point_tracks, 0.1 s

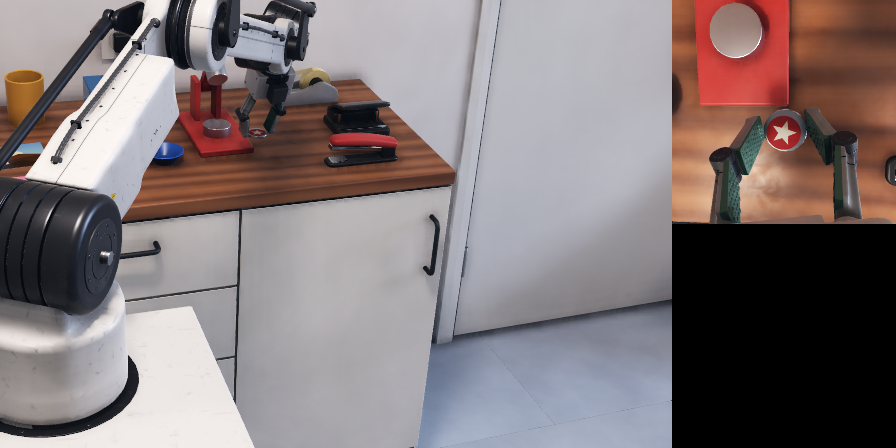R -153 -187 2168, -24 66 71, 87 -19 46, 41. Camera 942, 7 -88 -48
0: (268.1, 79.9, 2.083)
1: (241.6, 128.9, 2.154)
2: (269.9, 124.3, 2.182)

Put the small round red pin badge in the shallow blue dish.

0: (238.7, 77.6, 2.067)
1: (214.3, 126.9, 2.139)
2: (240.3, 122.9, 2.165)
